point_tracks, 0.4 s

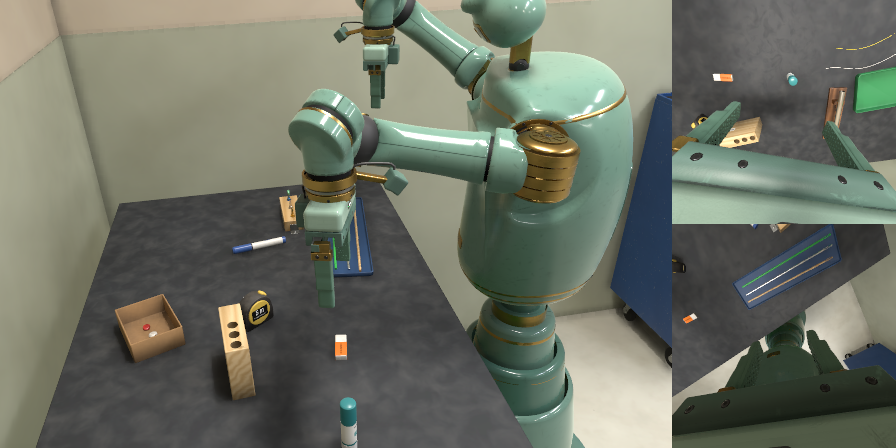R 93 -279 1276, 4 87 49, 20 -48 85, 59. L -1 69 795, 5 89 45, -19 45 -88, 110. Base. Camera 752, -3 -87 -48
0: (376.8, 41.2, 1.218)
1: (374.5, 102.3, 1.243)
2: (379.5, 91.7, 1.310)
10: (329.4, 193.0, 0.742)
11: (324.8, 299.4, 0.739)
12: (342.5, 249.9, 0.852)
base: (0.000, 0.000, 0.000)

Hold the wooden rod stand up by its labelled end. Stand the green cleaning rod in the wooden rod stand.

0: (361.5, 83.9, 1.264)
1: (356.3, 139.0, 1.306)
2: (368.1, 132.6, 1.339)
10: (285.2, 204.1, 0.833)
11: (274.7, 293.3, 0.831)
12: (312.2, 268.9, 0.907)
